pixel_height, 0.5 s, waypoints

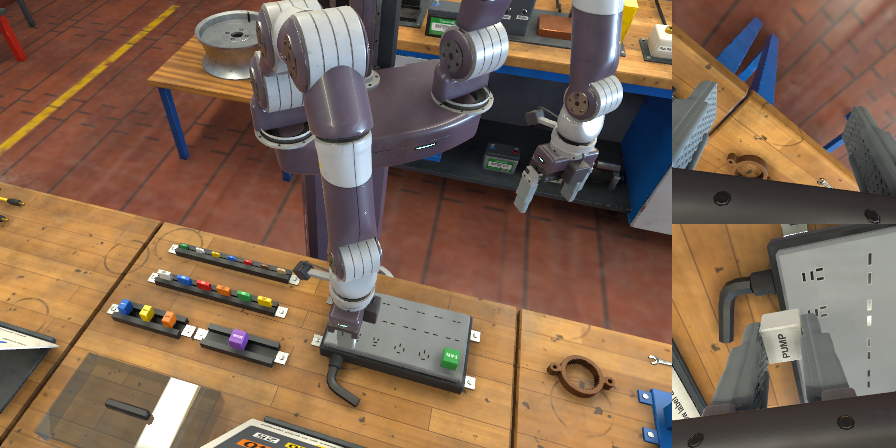R 25 747 413, -1 100 0, 29 0 96, 27. L 403 639 642, 0 100 0, 96 0 29, 94. Base. Camera 855, 0 74 67, 100 0 0

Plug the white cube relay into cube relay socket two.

R412340095500500499473 L544197216500500500500 B500500500
